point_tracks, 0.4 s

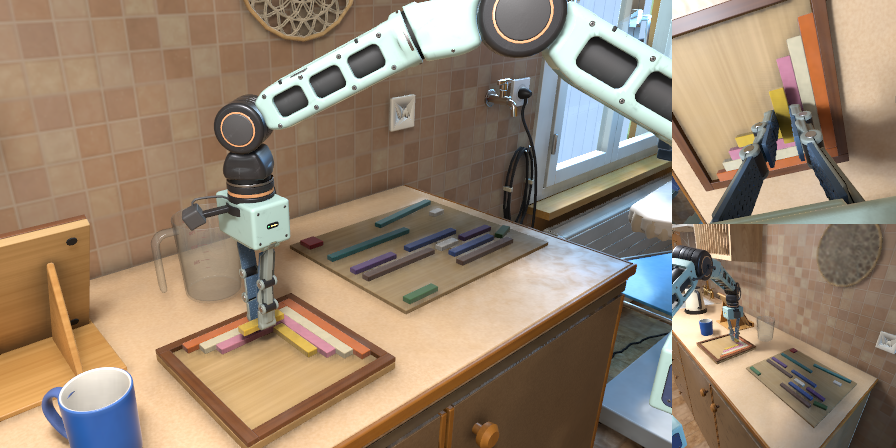R -112 128 850, 2 92 39, -65 -28 70, 17. Base. Camera 513, -1 -92 -39
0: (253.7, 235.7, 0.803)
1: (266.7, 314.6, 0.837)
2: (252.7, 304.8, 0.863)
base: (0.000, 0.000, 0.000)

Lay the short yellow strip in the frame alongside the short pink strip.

0: (247.8, 244.2, 0.794)
1: (259.7, 323.1, 0.829)
2: (247.5, 314.2, 0.852)
